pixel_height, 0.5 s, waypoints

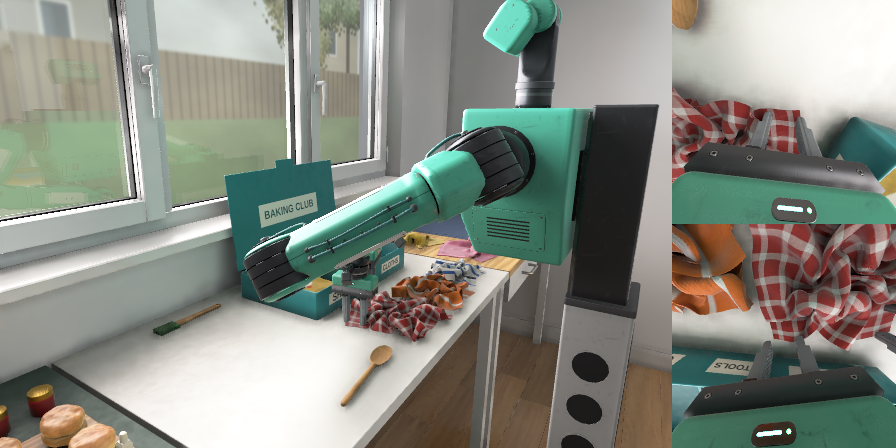R 99 494 1249, 1 100 0, -28 1 -96, 34. L 49 525 1092, 0 100 0, -91 0 42, 35. Base. Camera 543, 0 24 97, 100 0 0

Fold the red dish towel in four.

R369284049500528500500 L354318017 B500500500
